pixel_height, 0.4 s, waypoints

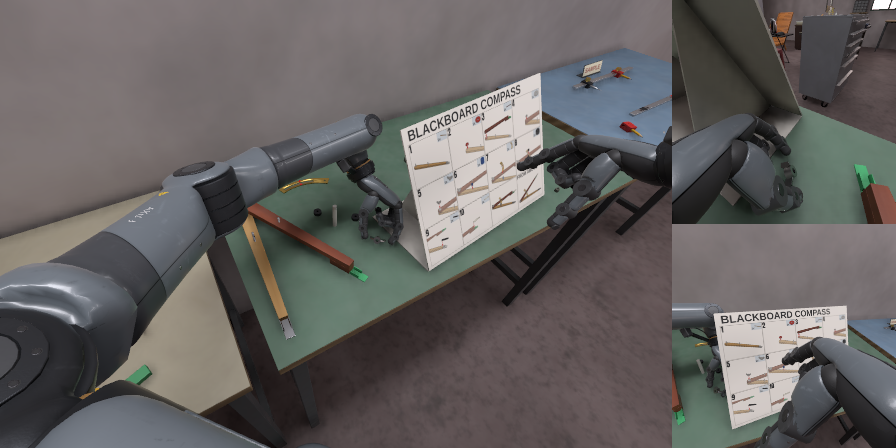R 315 326 355, -50 87 5, 8 -1 100, 70, tips 17 -13 122, 29 105 124, 6 44 75, -13 40 67. L 97 552 454, -13 84 -53, -99 -8 12, 27, tips 17 -16 124, 26 -76 125, 6 -44 75, -13 -40 67. Base. Head 19 49. Camera 570, 0 75 66, 100 0 0

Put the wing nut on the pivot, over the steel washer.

R542190244500500500499t500500500i500501500m500500500r500500499 L378236012500500500498t501498500i500501500m500500500r500500500
